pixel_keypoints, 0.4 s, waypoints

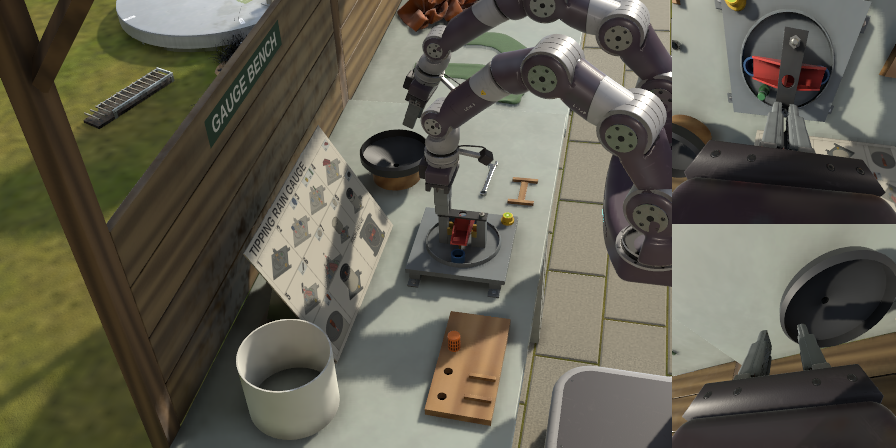R 188 -261 2079, -20 65 73, -43 61 -66, 39. L 227 -37 1805, 10 76 64, -34 63 -70, 9. Base. Camera 1274, -11 -76 -64

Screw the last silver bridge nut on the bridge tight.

R589282500 L604405500602475505610471495 B500500500
